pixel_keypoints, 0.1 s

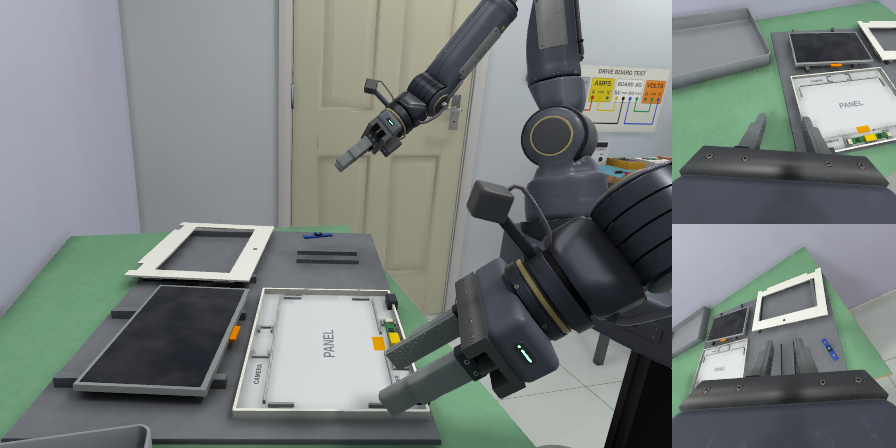R 13 -119 886, -77 63 -11, -9 7 99, 30. L 55 128 388, -76 56 34, 20 -30 93, 50. Camera 341, 4 -95 -31

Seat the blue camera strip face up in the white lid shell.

R548351482504414500506419500 L688618502566687502560762502
